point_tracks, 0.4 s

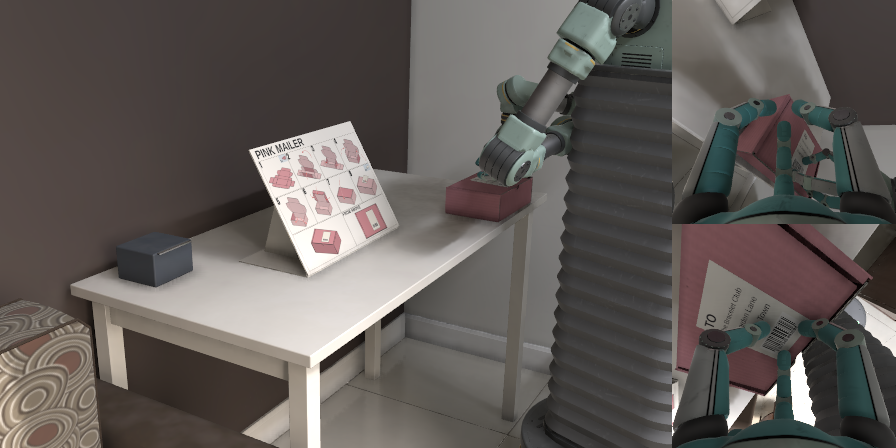R 477 -128 2165, -1 95 30, 83 18 -54, 38, tips 0 -26 146, 24 13 146, -24 14 146. L 380 -141 2001, -74 30 60, -39 -92 -2, 22, tips 0 19 147, 16 -9 147, -16 -9 146. Base. Camera 1373, 0 -95 -30
0: (509.9, 134.3, 2.129)
1: (496.8, 175.3, 2.181)
2: (516.6, 178.4, 2.149)
3: (0.000, -0.026, 0.146)
4: (0.024, 0.013, 0.146)
5: (-0.024, 0.014, 0.146)
10: (524.2, 151.5, 1.929)
11: (479.8, 160.8, 2.001)
12: (486.1, 175.7, 2.002)
13: (0.000, 0.019, 0.147)
14: (0.016, -0.009, 0.147)
15: (-0.016, -0.009, 0.146)
base: (0.000, 0.000, 0.000)

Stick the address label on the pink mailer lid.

0: (515.3, 116.4, 2.128)
1: (497.0, 157.3, 2.188)
2: (527.8, 161.4, 2.140)
3: (0.000, -0.044, 0.147)
4: (0.036, 0.021, 0.147)
5: (-0.036, 0.021, 0.147)
10: (520.8, 141.9, 1.914)
11: (472.9, 143.9, 1.985)
12: (485.8, 174.4, 1.987)
13: (0.000, 0.041, 0.147)
14: (0.035, -0.020, 0.147)
15: (-0.035, -0.020, 0.146)
